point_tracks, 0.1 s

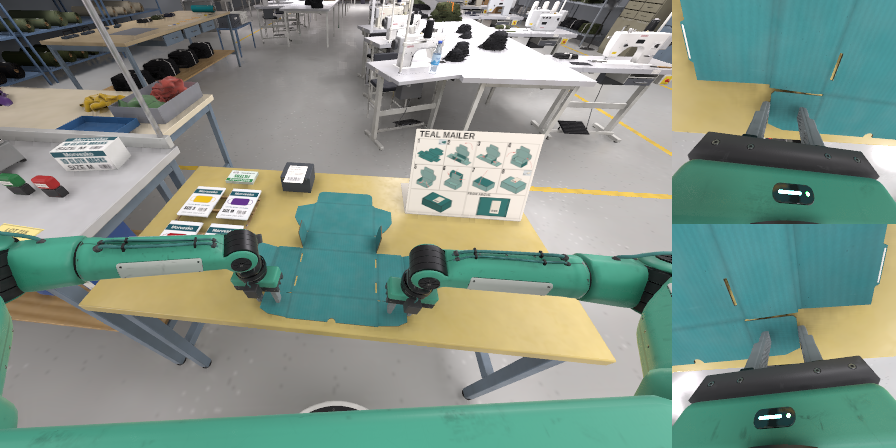R 170 228 647, -8 68 73, 99 13 -1, 41. L -186 201 670, 9 70 71, 99 1 -14, 42. Base. Camera 646, 0 -69 -72
0: (412.9, 286.5, 0.560)
1: (387.3, 307.0, 0.647)
2: (410.1, 310.0, 0.647)
10: (253.4, 272.0, 0.584)
11: (278.4, 296.6, 0.665)
12: (257.2, 295.5, 0.674)
base: (0.000, 0.000, 0.000)

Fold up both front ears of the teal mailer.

0: (414.7, 283.2, 0.548)
1: (386.4, 303.8, 0.635)
2: (408.1, 307.2, 0.637)
10: (251.8, 268.7, 0.573)
11: (279.1, 293.8, 0.652)
12: (258.7, 293.3, 0.662)
